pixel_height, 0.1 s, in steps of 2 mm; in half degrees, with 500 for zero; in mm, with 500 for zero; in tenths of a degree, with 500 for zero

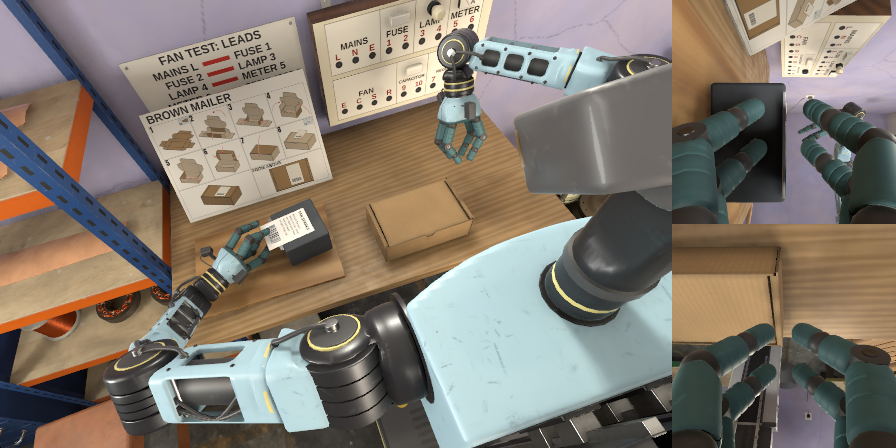R 208 618 593, 8 91 -42, 96 5 28, 12, tips 18 -14 131, 19 14 131, -19 14 131, -19 -14 131. L -264 696 461, 63 0 77, 0 -100 0, 28, tips 18 22 131, 19 -22 131, -19 -22 131, -19 22 131. Base. Camera 1559, -10 82 56, 99 12 0

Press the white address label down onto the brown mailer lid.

R459153471500500500499t500499500i500500500m500500500r500500500 L261234432500500500494t500494500i500505500m500505500r500496500 B500500500
